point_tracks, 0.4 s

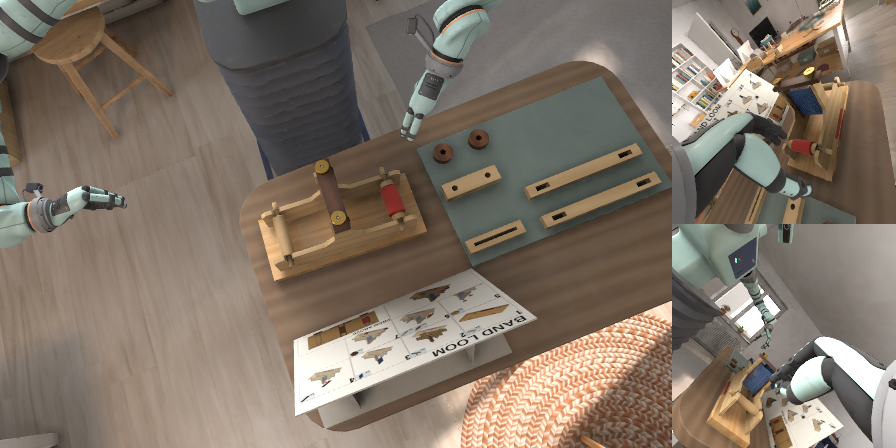R -418 -43 972, 76 4 65, 61 -38 -69, 0, tips 9 36 101, 18 39 104, 3 43 106. L 148 -204 971, -5 26 96, 37 -89 26, 63, tips 13 -1 105, 18 -77 105, 3 -77 105. Base. Camera 1117, -10 -30 -95
0: (47.6, 195.6, 0.894)
1: (116.4, 202.6, 0.979)
2: (119.6, 198.3, 0.965)
3: (0.009, 0.036, 0.101)
4: (0.018, 0.039, 0.104)
5: (0.003, 0.043, 0.106)
10: (426.2, 84.0, 0.855)
11: (419.4, 98.8, 0.981)
12: (404.9, 135.1, 0.960)
13: (0.013, -0.001, 0.105)
14: (0.018, -0.077, 0.105)
15: (0.003, -0.077, 0.105)
base: (0.000, 0.000, 0.000)

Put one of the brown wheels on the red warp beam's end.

0: (47.7, 195.6, 0.894)
1: (116.4, 202.6, 0.979)
2: (119.7, 198.3, 0.965)
3: (0.010, 0.037, 0.101)
4: (0.018, 0.039, 0.105)
5: (0.004, 0.040, 0.105)
10: (483.3, 86.8, 0.926)
11: (452.7, 101.3, 1.050)
12: (454.1, 137.2, 1.023)
